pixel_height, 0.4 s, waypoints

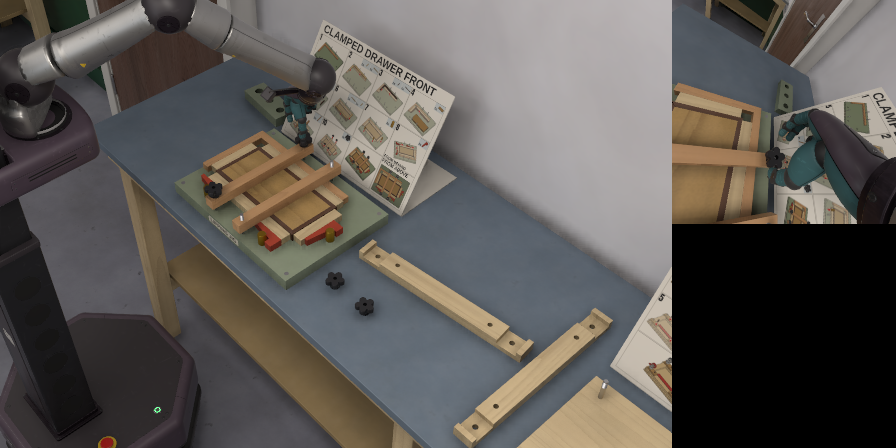R -93 1300 1612, 0 100 0, -32 0 95, 53, tips 15 13 124, 24 80 125, 6 81 125, -10 40 66, -21 39 60. Base. Camera 1440, 0 71 70, 100 0 0

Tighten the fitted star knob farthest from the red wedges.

R302127122500480500501t500500500i500501501m500500500r500500499l500500500 B500500500
